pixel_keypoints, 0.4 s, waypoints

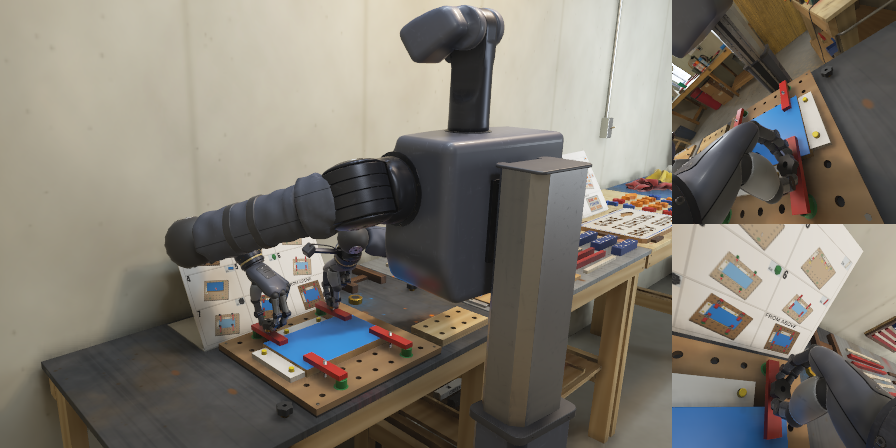R -8 194 1459, -1 96 27, -29 -26 92, 25, tips 14 26 124, 24 66 125, 5 66 124, -10 43 56, -22 42 51. L -156 229 1331, 0 96 27, -84 -15 53, 25, tips 16 -26 124, 24 -66 125, 6 -66 125, -10 -42 56, -22 -42 51. Base. Camera 628, 0 -96 -26

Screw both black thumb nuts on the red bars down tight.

R496545500500618498493606502t500497500i500503500m500503500r500500500l501499501 L431573500423642500442648500t500503500i500497500m500497500r500500500l500500500 B500500500
